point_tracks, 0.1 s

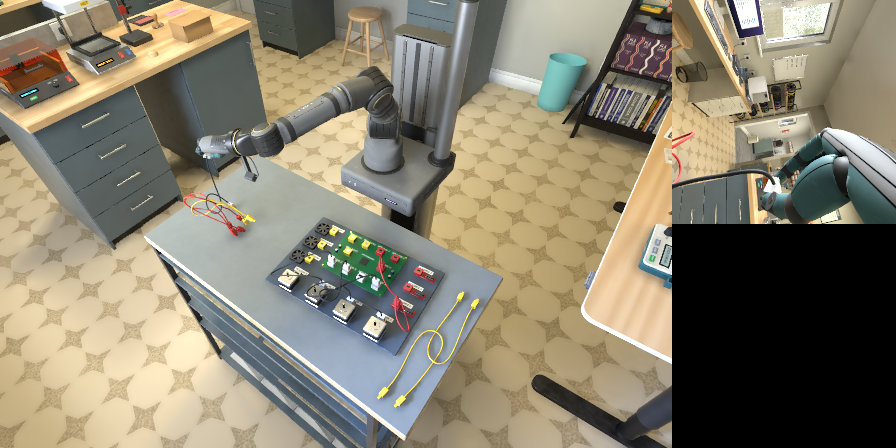R -332 -180 1045, -43 10 90, -90 -19 -40, 6, tips 12 26 104, 13 50 105, 5 38 53. Base. Camera 1758, -5 -68 -73
0: (213.5, 140.3, 0.937)
1: (211.3, 154.6, 1.050)
2: (201.1, 152.0, 1.040)
3: (0.012, 0.026, 0.104)
4: (0.013, 0.050, 0.105)
5: (0.005, 0.038, 0.053)
base: (0.000, 0.000, 0.000)

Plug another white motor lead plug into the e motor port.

0: (211.2, 112.9, 0.912)
1: (200.3, 132.2, 1.015)
2: (192.3, 129.3, 1.005)
3: (0.015, 0.047, 0.096)
4: (0.017, 0.030, 0.097)
5: (0.005, 0.038, 0.052)
